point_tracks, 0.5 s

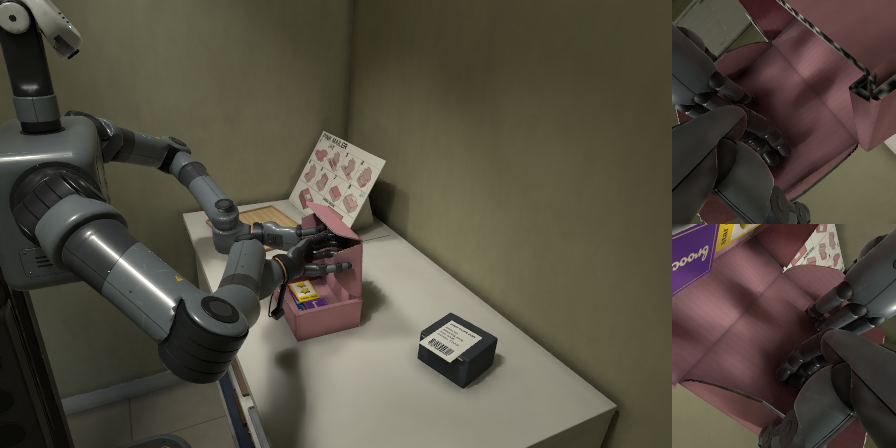R 17 77 1056, 100 -5 6, -8 -43 90, 52, tips 16 11 123, 27 80 125, 6 80 124, -16 80 121. L -55 22 1196, 71 -30 64, -70 -31 64, 53, tips 17 -11 123, 27 -80 124, 6 -80 125, -16 -80 121. Base. Camera 681, 3 -91 -42
0: (289.9, 259.5, 1.049)
1: (343.8, 264.7, 1.024)
2: (340.9, 249.0, 1.089)
3: (0.016, 0.011, 0.123)
4: (0.027, 0.080, 0.125)
5: (0.006, 0.080, 0.124)
6: (-0.016, 0.080, 0.121)
10: (277.5, 246.7, 1.119)
11: (304.7, 227.0, 1.219)
12: (323.6, 236.1, 1.173)
13: (0.017, -0.011, 0.123)
14: (0.027, -0.080, 0.124)
15: (0.006, -0.080, 0.125)
16: (-0.016, -0.080, 0.121)
base: (0.000, 0.000, 0.000)

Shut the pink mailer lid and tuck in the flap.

0: (292.4, 271.2, 0.991)
1: (350.2, 272.0, 0.994)
2: (340.8, 257.0, 1.053)
3: (0.017, 0.016, 0.124)
4: (0.026, 0.080, 0.125)
6: (-0.015, 0.080, 0.121)
10: (264.2, 234.1, 1.163)
11: (299.5, 220.8, 1.250)
12: (311.8, 230.1, 1.200)
13: (0.017, -0.017, 0.123)
14: (0.026, -0.080, 0.124)
15: (0.006, -0.080, 0.124)
16: (-0.015, -0.080, 0.121)
